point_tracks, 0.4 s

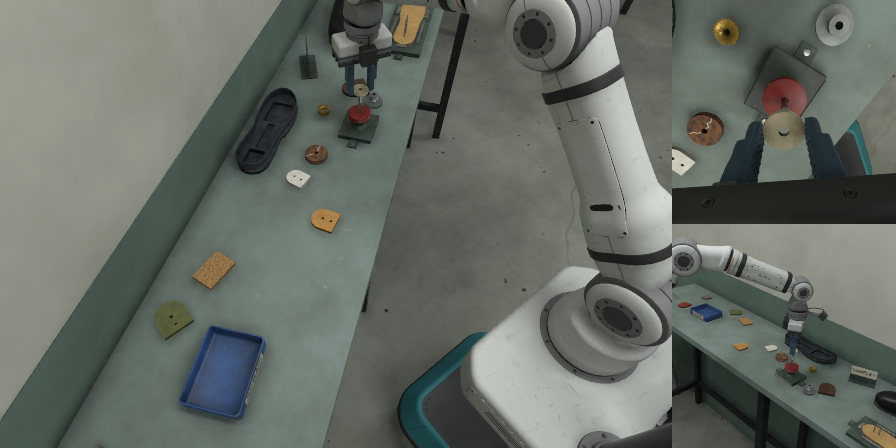R 53 -298 943, 2 57 82, 94 -28 17, 35. Camera 736, -1 -57 -82
0: (360.9, 33.3, 0.844)
1: (347.5, 87.9, 0.938)
2: (371.2, 82.1, 0.947)

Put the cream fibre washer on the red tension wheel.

0: (360.7, 36.8, 0.853)
1: (348.2, 90.2, 0.948)
2: (370.1, 84.8, 0.956)
